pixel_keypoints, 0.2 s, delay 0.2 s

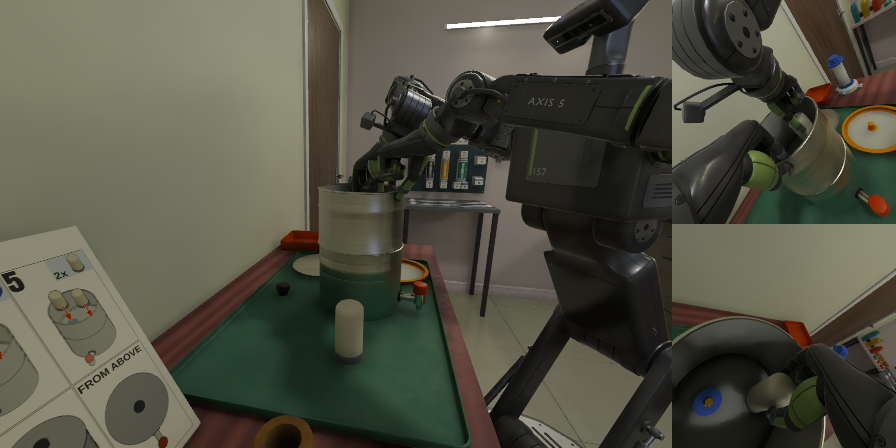R 75 -61 728, -1 97 23, -60 -19 77, 33, tips 15 13 124, 16 78 126, 7 44 66, -10 40 59, -22 40 53. L 120 -60 606, -18 89 42, 61 43 -67, 0, tips 16 -42 123, 17 -54 125, 6 -45 62, -10 -43 56, -22 -42 51. Base. Camera 359, 1 -97 -23

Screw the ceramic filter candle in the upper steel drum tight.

R532385500541462518517460483t500496500i499505500m500500507r500501505l500500504 L575366501562459501554454501t503472486i507534479m500500500r500500500l501501501 B500500500
